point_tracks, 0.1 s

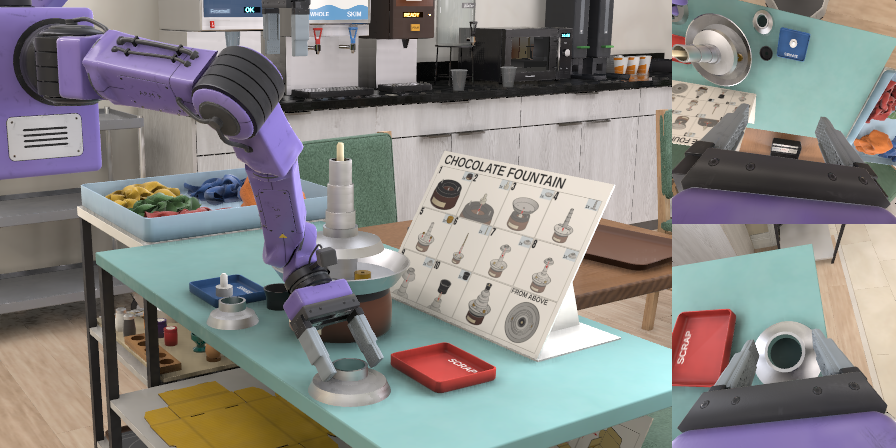R 21 199 1329, 44 81 -39, -79 14 -60, 76. L -93 -324 1719, 0 97 23, -53 -19 83, 94. Base. Camera 537, 0 -97 -23
0: (313.4, 291.5, 1.375)
1: (375.1, 354.4, 1.357)
2: (322.8, 370.0, 1.300)
10: (283.9, -19.5, 1.691)
11: (270.3, 46.5, 1.766)
12: (300.1, 48.7, 1.671)
base: (0.000, 0.000, 0.000)

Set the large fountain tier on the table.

0: (310.2, 285.2, 1.380)
1: (371.6, 347.8, 1.362)
2: (319.4, 363.1, 1.305)
10: (283.8, -19.5, 1.691)
11: (270.2, 46.5, 1.766)
12: (300.1, 48.7, 1.671)
